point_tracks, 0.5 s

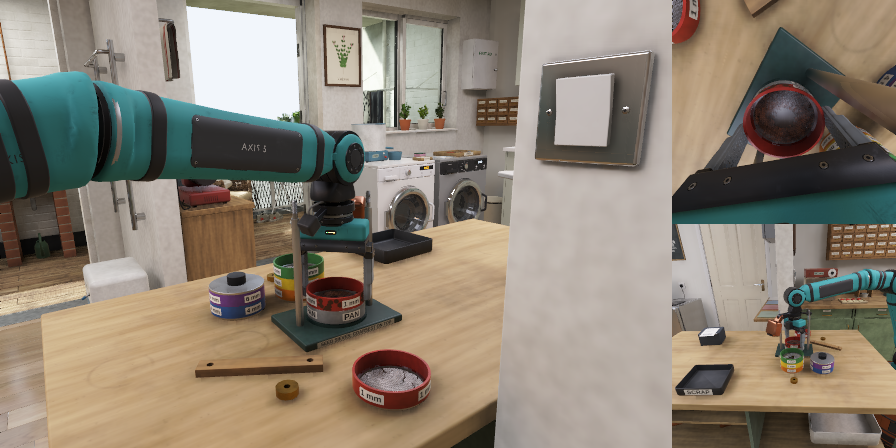R -1 112 745, 2 97 23, -98 -3 22, 99. Base. Camera 342, -2 -97 -23
0: (332.9, 219.9, 0.717)
1: (369.1, 290.7, 0.732)
2: (301.0, 286.3, 0.757)
base: (0.000, 0.000, 0.000)

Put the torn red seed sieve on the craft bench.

0: (330.6, 190.1, 0.710)
1: (364.1, 262.1, 0.726)
2: (301.2, 258.9, 0.749)
